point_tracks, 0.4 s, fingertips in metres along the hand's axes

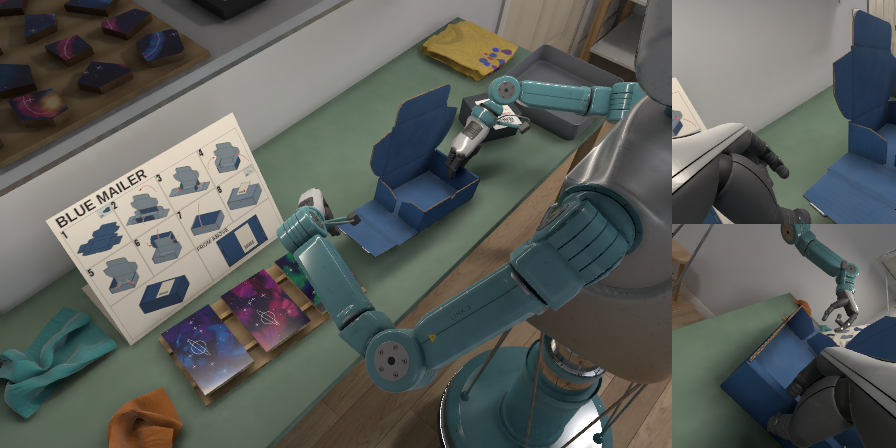R 289 -124 1446, -19 69 70, -70 40 -59, 0, tips 13 39 124, 16 57 124, 6 45 62. L -10 -8 1240, 38 35 86, 37 79 -49, 25, tips 15 -19 124, 15 -74 125, 6 -44 74. Base. Camera 1856, 1 -63 -77
0: (470.9, 133.0, 1.362)
1: (456.0, 170.7, 1.452)
2: (451.2, 173.6, 1.440)
3 thumb: (0.013, 0.039, 0.124)
4 index: (0.016, 0.057, 0.124)
5 middle: (0.006, 0.045, 0.062)
10: (306.1, 196.8, 1.137)
11: (334.3, 227.5, 1.229)
12: (326.6, 210.6, 1.251)
13 thumb: (0.015, -0.019, 0.124)
14 index: (0.015, -0.074, 0.125)
15 middle: (0.006, -0.044, 0.074)
base: (0.000, 0.000, 0.000)

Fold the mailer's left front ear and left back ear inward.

0: (471.0, 132.9, 1.362)
1: (456.1, 170.6, 1.452)
2: (451.3, 173.5, 1.440)
3 thumb: (0.018, 0.069, 0.109)
4 index: (0.021, 0.032, 0.111)
5 middle: (0.006, 0.045, 0.063)
10: (316.7, 210.9, 1.133)
11: (343.7, 239.5, 1.227)
12: (334.4, 222.9, 1.248)
15 middle: (0.006, -0.044, 0.075)
